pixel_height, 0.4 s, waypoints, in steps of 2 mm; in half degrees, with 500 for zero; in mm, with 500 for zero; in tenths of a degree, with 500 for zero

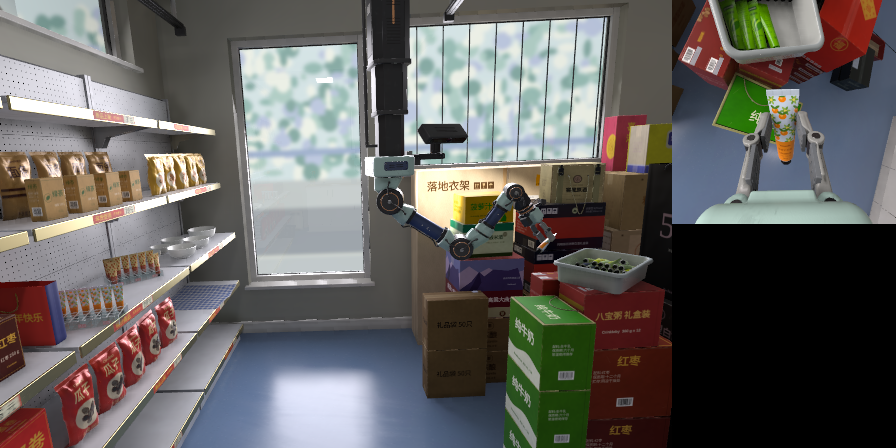R 840 379 1509, 56 82 -11, 35 -35 -87, 32. Base. Camera 1517, -1 19 98, 100 4 0

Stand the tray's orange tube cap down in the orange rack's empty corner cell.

R546237569500500501468 B470506486
